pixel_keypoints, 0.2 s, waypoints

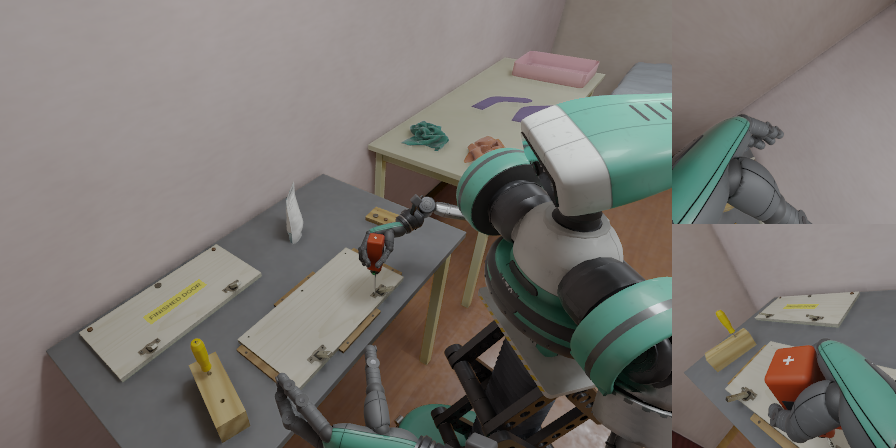R 99 106 1130, -28 91 -30, -94 -19 27, 12, tips 15 30 123, 21 57 123, 4 58 125, -12 72 120, -28 72 109. L -9 183 518, -35 -63 70, 94 -24 25, 96, tips 15 12 123, 21 -106 124, 4 -106 125, -13 -107 122, -28 -104 102. Base. Camera 970, -3 -79 -61

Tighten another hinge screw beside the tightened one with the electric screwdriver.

R545496499538557501531555498t502513497i500495498m500499499r499499500l501498500 L530858500534692500447738499 B501500500
